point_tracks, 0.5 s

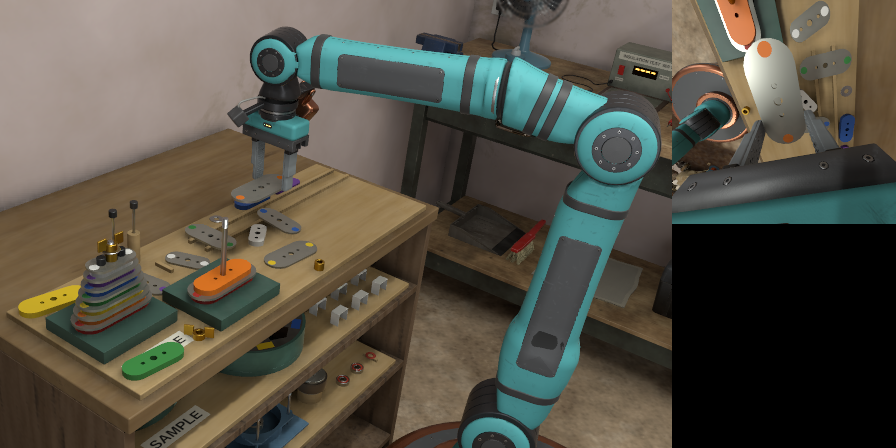R -114 -83 1429, -10 87 47, -82 -34 46, 55. Camera 772, 10 -88 -47
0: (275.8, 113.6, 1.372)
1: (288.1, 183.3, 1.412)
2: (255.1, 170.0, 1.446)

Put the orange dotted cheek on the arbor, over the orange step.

0: (247.3, 122.8, 1.255)
1: (258.9, 197.7, 1.296)
2: (228.3, 184.9, 1.326)
